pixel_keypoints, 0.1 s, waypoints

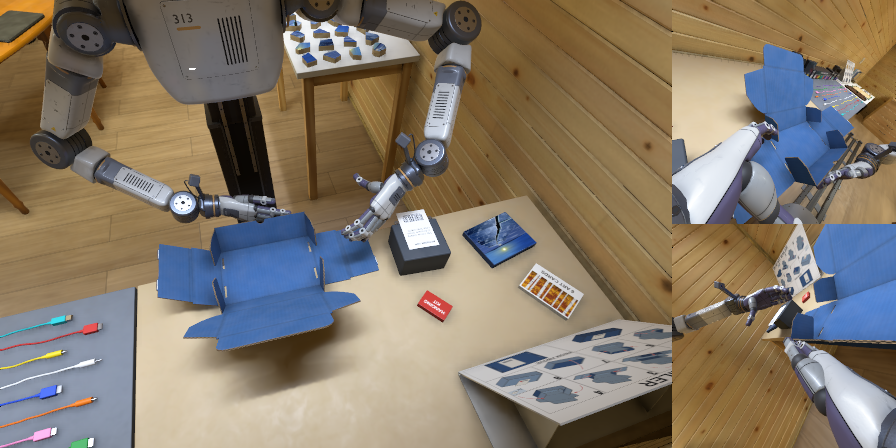R -184 -93 1052, 63 -54 56, 75 61 -27, 29, tips 55 104 74, 26 144 97, 5 153 102, -17 142 101, -40 123 85. L 29 -47 925, -83 9 54, 18 -88 43, 96, tips 15 32 111, 21 -124 112, 4 -125 113, -12 -125 110, -30 -122 88. Base. Camera 1646, 2 -60 -80

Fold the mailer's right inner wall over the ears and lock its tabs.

R399482500427443499438455501t500500500i500500500m499499501r500503496l500501499 L559503487512485475512552475t500484508i500510505m500506503r500501501l501502502 B500500500
